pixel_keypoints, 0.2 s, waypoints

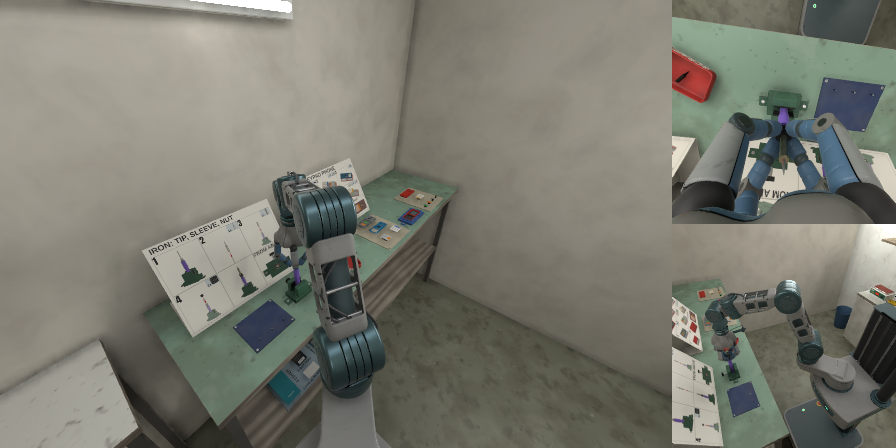R -136 125 852, -1 83 56, -98 11 -17, 15, tips 0 -17 156, 17 0 157, 0 16 156, -17 0 157. Base. Camera 733, 0 -83 -56

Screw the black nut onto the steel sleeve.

R455512500461557494455555506t500512494i477499486m502479488r521499488 B500500500
